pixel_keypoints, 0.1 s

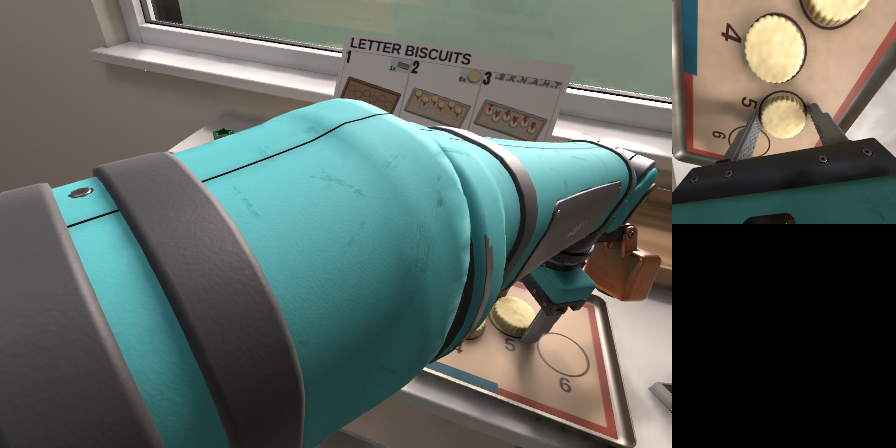R 260 128 529, -5 76 65, -20 -64 74, 69. Camera 448, 4 -76 -65

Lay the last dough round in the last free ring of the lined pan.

R715534485
